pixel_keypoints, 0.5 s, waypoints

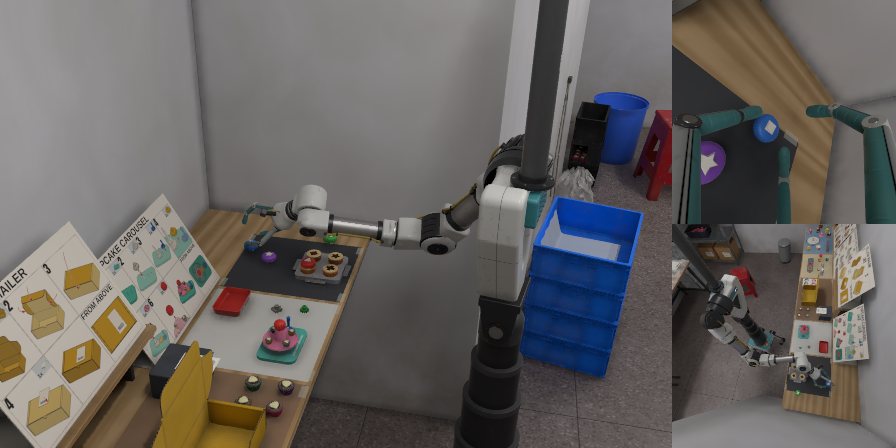R -258 27 2304, -66 31 69, 23 -78 58, 65, tips 0 -38 200, 33 20 199, -34 20 200. Base. Camera 2015, 0 -87 -49

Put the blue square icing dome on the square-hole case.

R436505511408540509417505511i500500500m500500500 B500500500
